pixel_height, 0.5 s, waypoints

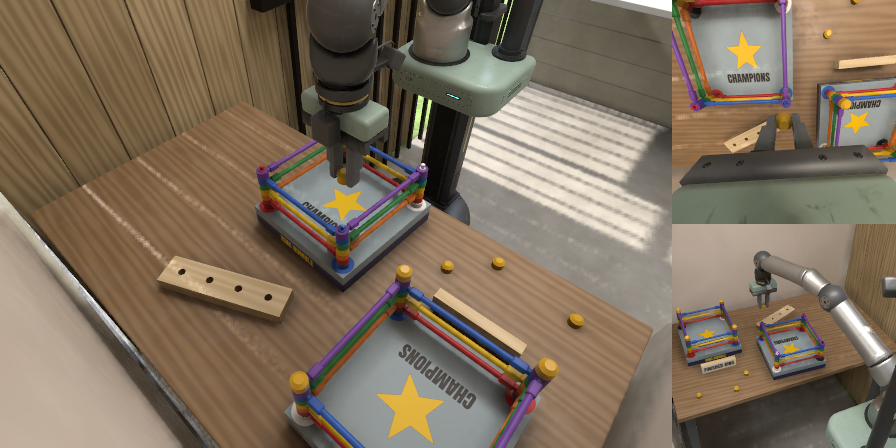R 5 393 455, 0 100 1, 74 0 -68, 22. Base. Camera 654, -2 74 67, 100 2 0

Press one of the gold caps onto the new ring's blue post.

R341215178499500500490 B500500500
